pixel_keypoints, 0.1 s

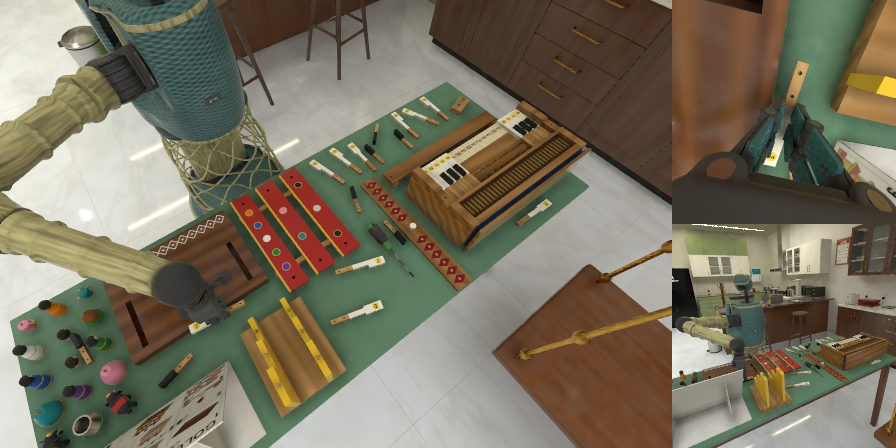R -303 229 833, 1 49 87, 51 75 -42, 12. Base. Camera 890, -1 -49 -87

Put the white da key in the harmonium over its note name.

R368577500384595499386608502
